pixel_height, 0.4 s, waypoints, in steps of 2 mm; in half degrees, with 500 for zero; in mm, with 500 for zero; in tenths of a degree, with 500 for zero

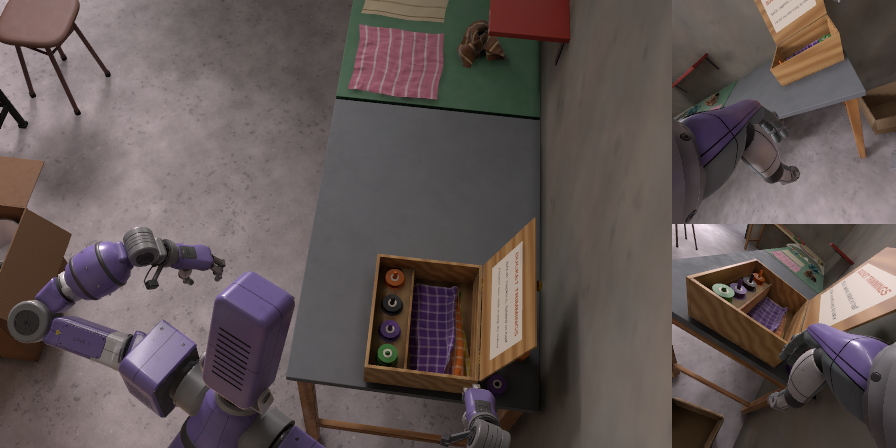R 288 1657 433, 0 100 0, 14 0 99, 57, tips 15 11 124, 24 83 125, 6 82 125, -10 40 66. L -342 1633 769, 1 100 0, -96 0 -28, 49, tips 15 -14 124, 24 -79 126, 6 -79 125, -10 -40 66. Base. Camera 2583, -1 87 49, 100 1 0

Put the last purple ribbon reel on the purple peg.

R490421449500494500501t500500500i500500500m500500500r500500500 L202277475500500500501t500500500i500500500m500500500r500500500 B500500500
